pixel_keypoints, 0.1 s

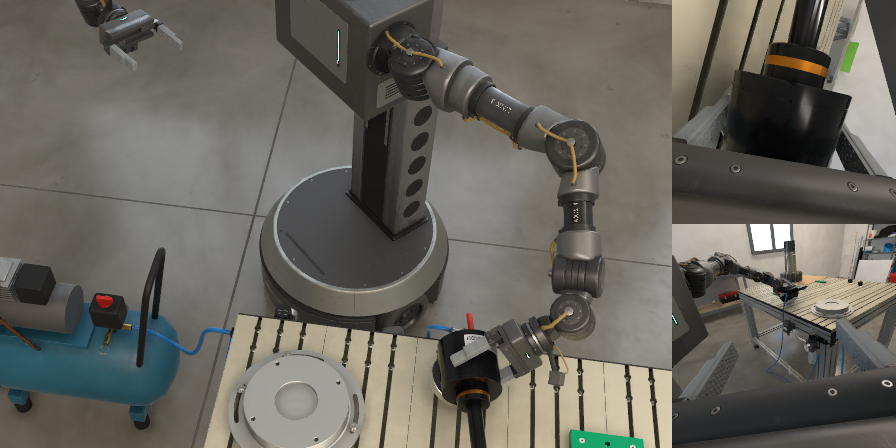R -380 -358 1886, 71 59 -38, -68 46 -57, 110. L 243 270 1623, -84 50 19, -48 -55 -69, 106. Camera 2277, 2 -64 -77

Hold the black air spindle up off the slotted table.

R285203500 L700679508633696500647741499
